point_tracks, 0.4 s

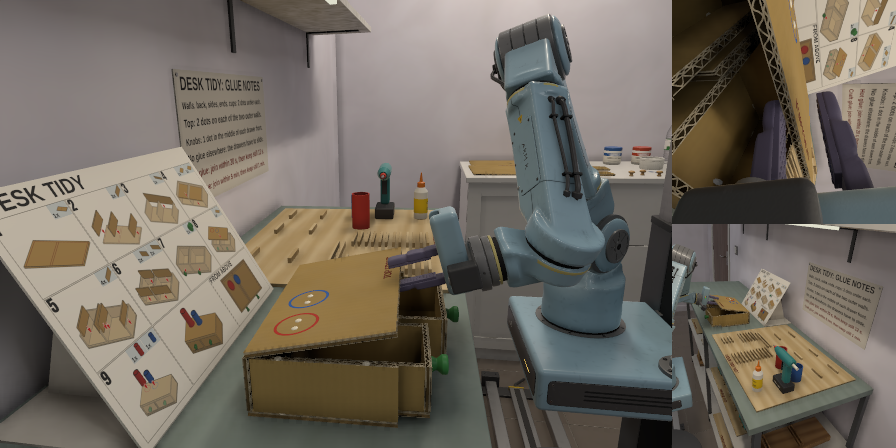R 88 74 620, -94 25 22, -30 -93 -21, 22. Base. Camera 1205, -3 -96 -26
0: (495.7, 258.4, 0.593)
1: (406.4, 294.3, 0.624)
2: (397.9, 265.1, 0.615)
base: (0.000, 0.000, 0.000)

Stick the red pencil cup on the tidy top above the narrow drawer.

0: (493.9, 263.3, 0.596)
1: (409.9, 307.1, 0.629)
2: (398.0, 279.3, 0.621)
